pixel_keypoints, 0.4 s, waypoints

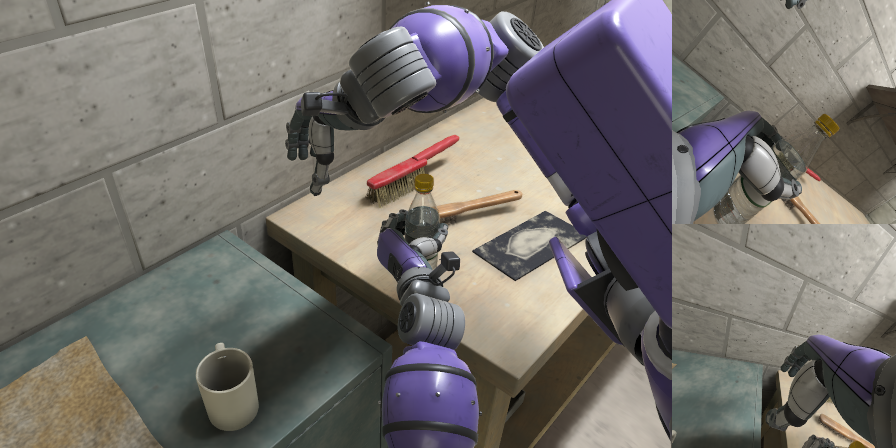R -40 -75 748, -22 74 63, -38 -66 64, 60, tips 15 9 124, 21 84 125, 4 84 125, -13 85 122. L 142 -1 918, 53 -43 73, 84 34 -41, 43, tips 17 -14 124, 20 -73 125, 4 -72 125, -12 -73 121. Camera 1585, -4 -80 -59

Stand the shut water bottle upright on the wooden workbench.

R488295500481444498460388502t499500501i500500500m500501500r500500500 L576543545626506537600489533t499472494i500514497m501508498r501505499
